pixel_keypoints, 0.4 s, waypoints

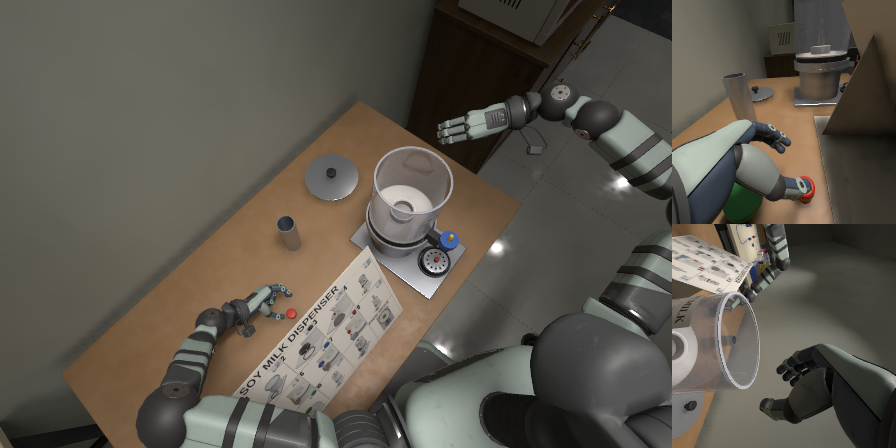R 250 -191 756, -53 0 85, -81 28 -51, 36, tips 12 15 105, 18 64 106, 3 64 105, -10 64 102. L -142 221 944, 68 43 60, -23 89 -39, 47, tips 13 -10 105, 20 -69 105, 5 -69 105, -8 -34 55. Base. Camera 1030, -3 -41 -91

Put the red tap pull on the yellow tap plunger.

R664348500t500500500i500500500m500500500r500500500 L407603504440643504447602508t500500500i500500500m500500500r500500500 B500500500
